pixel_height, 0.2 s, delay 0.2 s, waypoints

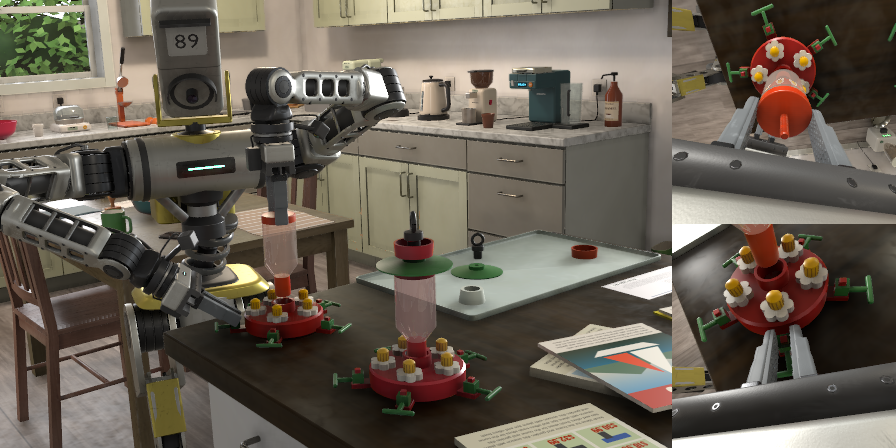R -196 454 1336, 81 57 12, 14 0 -99, 15. L -110 285 1350, 0 100 -1, 24 -1 -97, 55. Base. Camera 486, -1 22 98, 100 5 0

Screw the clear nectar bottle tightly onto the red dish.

R232315032500500500485 L276214199500500500490 B499500500
